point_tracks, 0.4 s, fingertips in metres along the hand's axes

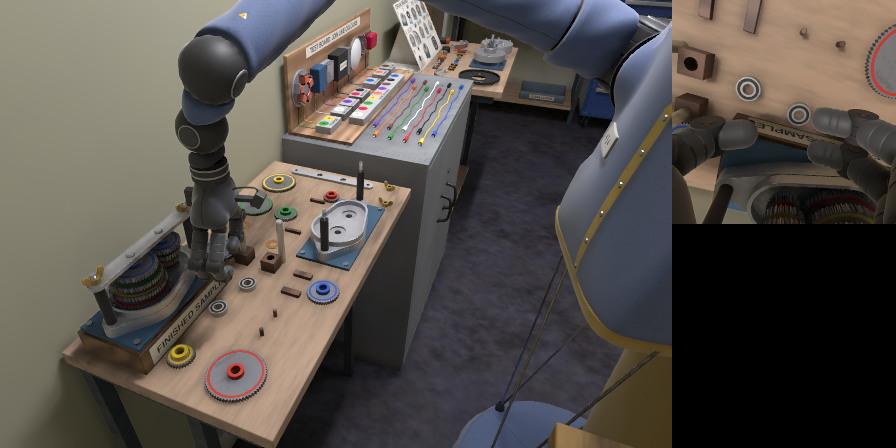R -198 70 848, 0 81 58, -16 58 -80, 42, tips 0 -33 158, 15 31 160, -15 31 160. Base. Camera 656, 0 -81 -58
0: (215.8, 206.5, 0.777)
1: (231.7, 250.8, 0.872)
2: (219.7, 272.8, 0.823)
3 thumb: (0.000, -0.033, 0.158)
4 index: (0.015, 0.031, 0.160)
5 middle: (-0.015, 0.031, 0.160)
base: (0.000, 0.000, 0.000)

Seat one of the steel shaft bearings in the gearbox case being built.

0: (203.1, 238.4, 0.791)
1: (222.0, 279.0, 0.885)
2: (205.1, 301.4, 0.837)
